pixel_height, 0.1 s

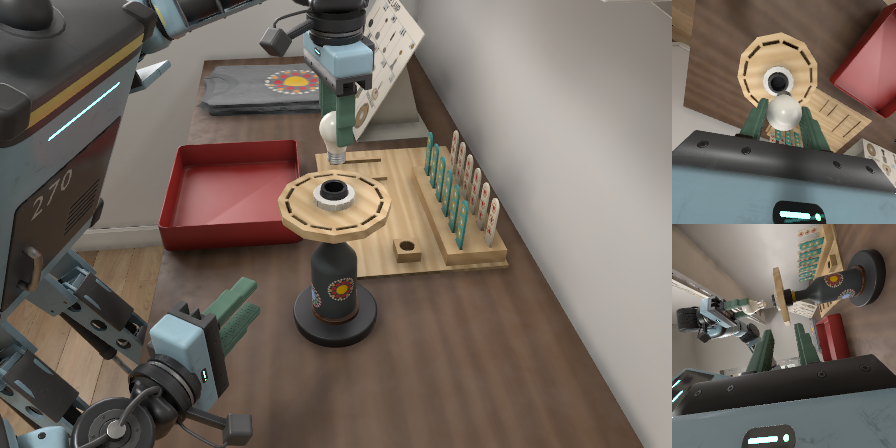R -107 466 464, 47 1 88, 0 100 -1, 30. L -2 353 672, 0 100 0, -38 0 93, 44. Base. Camera 695, 0 61 79, 100 1 0

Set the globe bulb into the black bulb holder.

R245300229 L317136342499486500496
